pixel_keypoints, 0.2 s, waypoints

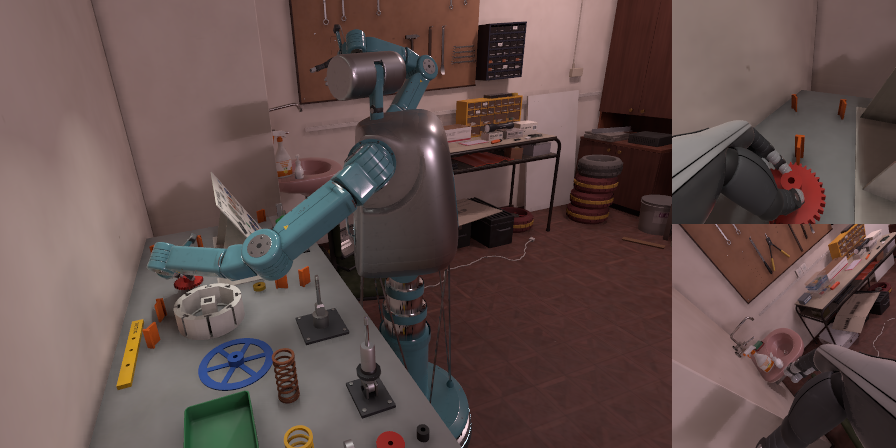R -59 -563 1537, -86 28 42, 44 0 90, 96, tips 15 -12 123, 21 106 124, 4 106 125. L -443 155 1198, 33 48 81, 90 11 -43, 10, tips 15 -28 124, 15 -63 125, 6 -44 68. Base. Camera 624, -7 -92 -38

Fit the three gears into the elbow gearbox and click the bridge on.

R511256500 L318522494348550497344548493t501483495i502515495m500500497
